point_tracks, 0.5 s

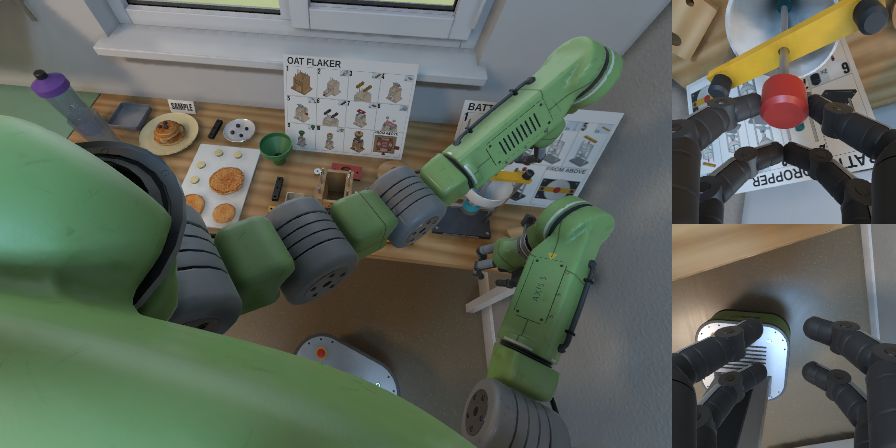R 363 111 679, -1 43 90, 93 34 -15, 27, tips 18 -22 147, 18 21 147, -18 21 146, -18 -21 147. L 402 -172 658, 23 17 96, -80 -53 28, 26, tips 18 21 146, 18 -21 146, -18 -6 141, -18 6 141. Base. Head 27 62. Camera 1566, 0 -47 -88
0: (521.7, 253.6, 0.570)
1: (481.1, 267.1, 0.682)
2: (501.5, 274.4, 0.675)
3: (0.018, -0.022, 0.147)
4: (0.018, 0.021, 0.147)
5: (-0.018, 0.021, 0.146)
6: (-0.018, -0.021, 0.147)
10: (536.1, 119.8, 0.543)
11: (503.5, 142.0, 0.664)
12: (523.3, 151.3, 0.651)
13: (0.018, 0.021, 0.146)
14: (0.018, -0.021, 0.146)
15: (-0.018, -0.006, 0.141)
16: (-0.018, 0.006, 0.141)
base: (0.000, 0.000, 0.000)
head: (0.475, 1.082)

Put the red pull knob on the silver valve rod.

0: (521.6, 253.6, 0.570)
1: (481.1, 267.1, 0.682)
2: (501.6, 274.4, 0.675)
6: (-0.018, -0.022, 0.147)
10: (532.1, 124.9, 0.551)
11: (503.7, 147.5, 0.670)
12: (516.8, 153.7, 0.661)
13: (0.018, 0.004, 0.139)
14: (0.018, 0.002, 0.137)
15: (-0.018, 0.000, 0.138)
16: (-0.018, 0.000, 0.139)
